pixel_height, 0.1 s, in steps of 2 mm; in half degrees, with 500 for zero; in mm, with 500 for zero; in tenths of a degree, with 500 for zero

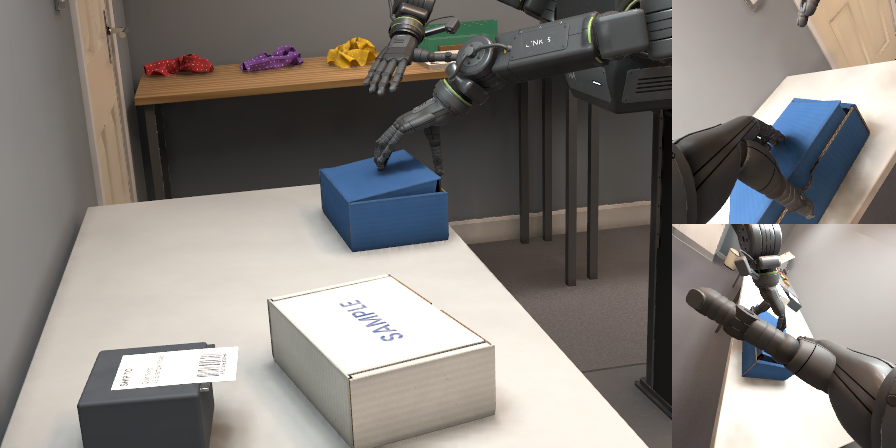R 100 307 1740, -5 99 -13, -39 -14 -91, 81, tips 103 1 27, 22 121 81, 4 129 86, -15 122 82, -32 104 71. L 95 378 1531, -14 99 2, 98 15 -14, 80, tips 13 7 104, 17 -85 106, 3 -86 105, -10 -85 102, -24 -85 87. Base. Camera 1270, -2 29 96, 100 7 0

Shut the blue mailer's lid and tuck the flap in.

R402099481t499499500i500501498m500500500l500500499 L411171441500500503499t500500500i500502501m500501500r500500500l500500501 B500500500
